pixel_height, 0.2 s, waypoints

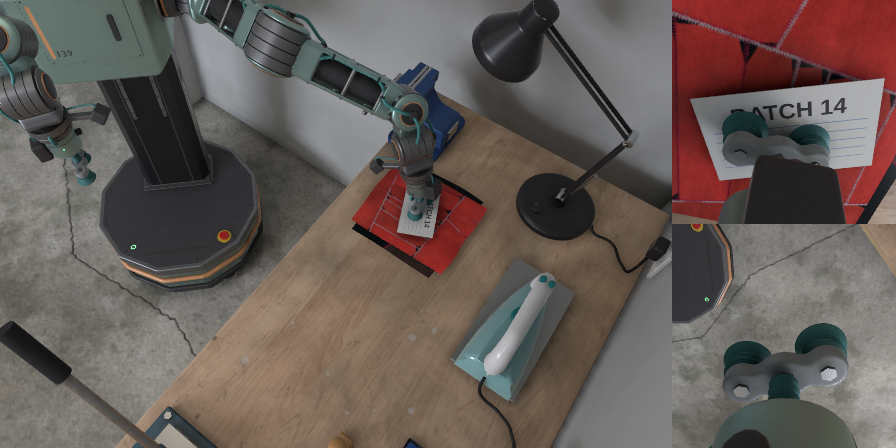R -446 825 591, 10 99 -3, 41 -7 -91, 40. L 200 1032 638, 22 96 -19, -56 -3 -83, 0. Camera 1047, 1 86 50, 100 -1 0

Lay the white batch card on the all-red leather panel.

R083168222 L421210008500501500540
